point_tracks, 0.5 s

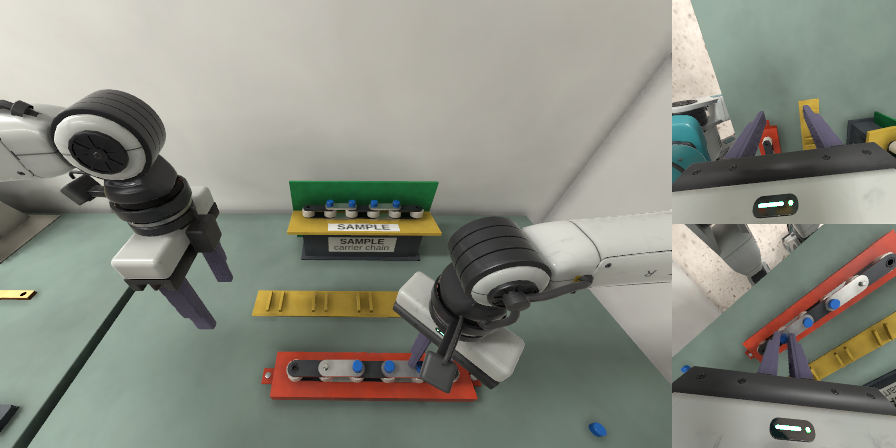R 136 222 390, 0 74 68, -70 -49 53, 15. L -189 114 389, 0 74 68, 0 -68 74, 70. Base. Camera 489, 0 -74 -68
0: (444.6, 330.6, 0.309)
1: (431.7, 373.2, 0.381)
2: (412.2, 355.8, 0.400)
10: (182.2, 244.0, 0.307)
11: (223.5, 272.3, 0.422)
12: (202.7, 324.1, 0.355)
base: (0.000, 0.000, 0.000)

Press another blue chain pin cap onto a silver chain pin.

0: (444.6, 330.5, 0.309)
1: (435.1, 376.0, 0.378)
2: (409.2, 353.3, 0.402)
10: (182.5, 243.4, 0.308)
11: (223.7, 271.9, 0.422)
12: (203.0, 323.5, 0.356)
